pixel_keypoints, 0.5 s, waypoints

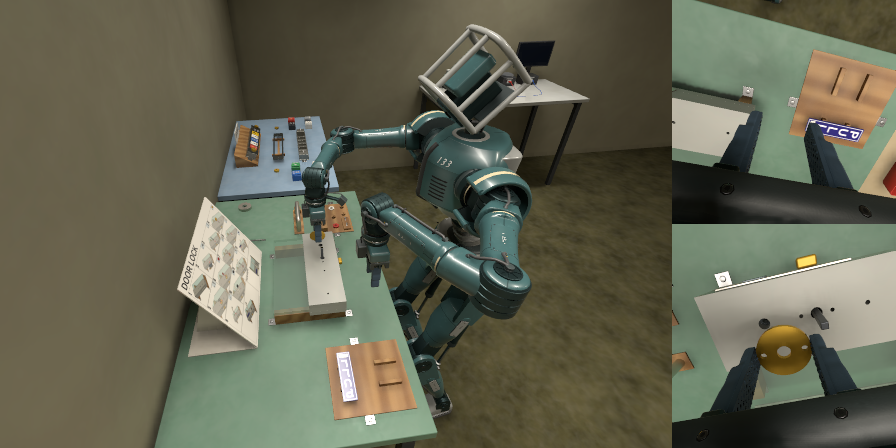R -62 31 1194, 1 81 59, 15 58 -80, 50. L 96 133 932, 1 81 59, 14 58 -80, 42. Base. Camera 887, -1 -81 -59

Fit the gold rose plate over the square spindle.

R476480469477518468479535474 L539521499538588500533563500 B500500500
